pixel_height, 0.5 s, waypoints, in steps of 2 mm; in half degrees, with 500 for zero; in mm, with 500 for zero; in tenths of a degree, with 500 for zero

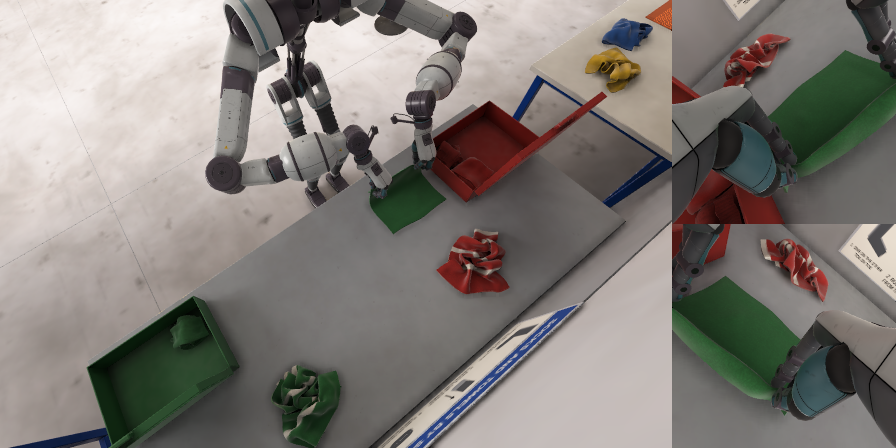R 83 1083 656, -7 99 8, 68 10 -73, 0, tips 21 43 154, 31 63 155, 6 65 154. L 254 1083 764, -3 100 9, -38 -10 92, 0, tips 22 -43 154, 31 -63 155, 7 -62 153. Base. Camera 1988, -6 90 42, 100 7 0

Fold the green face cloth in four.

R381192461507502506499t504535485i497478490m501490495 L424167461508498503500t504465485i497523490m500507496 B500500500
